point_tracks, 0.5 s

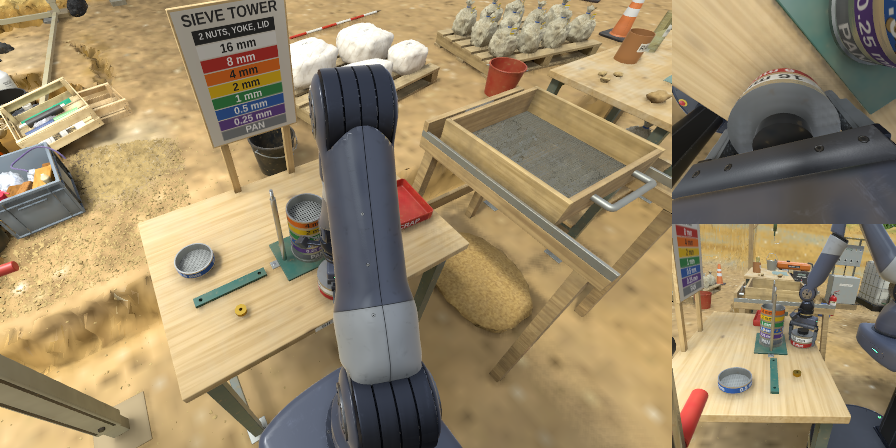R 3 149 872, 0 66 75, -1 -75 66, 102. Base. Camera 779, 0 -65 -76
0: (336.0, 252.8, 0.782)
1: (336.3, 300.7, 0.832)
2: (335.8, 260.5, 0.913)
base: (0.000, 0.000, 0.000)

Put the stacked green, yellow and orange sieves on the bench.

0: (335.9, 253.4, 0.784)
1: (336.2, 302.5, 0.832)
2: (335.7, 259.7, 0.917)
